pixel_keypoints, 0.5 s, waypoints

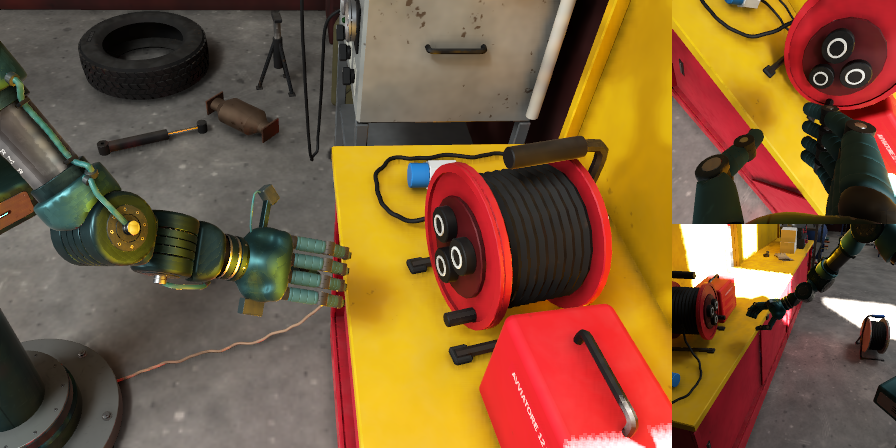R -16 78 883, 77 21 60, 62 -4 -78, 46, tips 0 -35 144, 35 29 146, 12 29 146, -12 29 146, -35 29 146. Camera 1501, 3 -71 -71

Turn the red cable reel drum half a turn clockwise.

R491655509557663484579637478t500501500i500501500m500501500r500501500l500501500
